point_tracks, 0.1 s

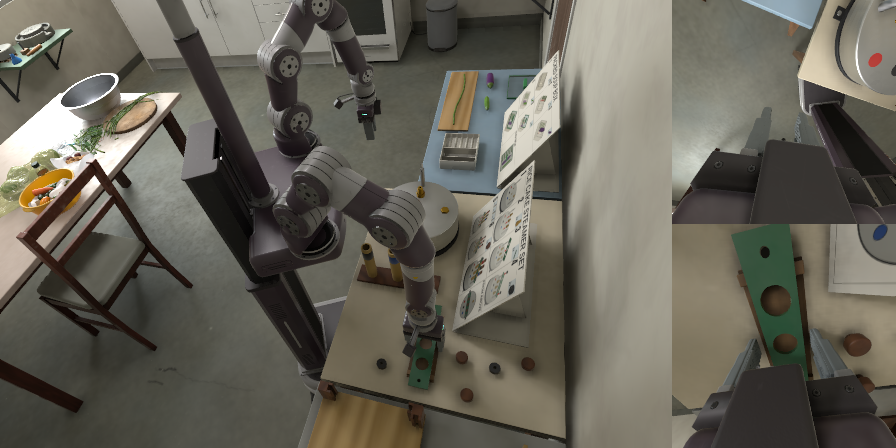R 239 317 1134, 20 64 74, 93 11 -34, 72. L 119 -312 1432, 20 64 74, -17 77 -62, 36. Base. Camera 1116, -21 -64 -74
0: (422.1, 320.3, 1.045)
1: (407.3, 337.8, 1.150)
2: (441.7, 344.7, 1.118)
10: (364.8, 100.7, 1.343)
11: (369.2, 136.3, 1.415)
12: (371.1, 125.9, 1.449)
base: (0.000, 0.000, 0.000)

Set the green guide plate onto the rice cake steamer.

0: (422.3, 320.3, 1.044)
1: (414.9, 339.2, 1.142)
2: (434.3, 343.2, 1.124)
10: (364.8, 100.7, 1.344)
11: (369.2, 136.3, 1.415)
12: (371.1, 125.9, 1.450)
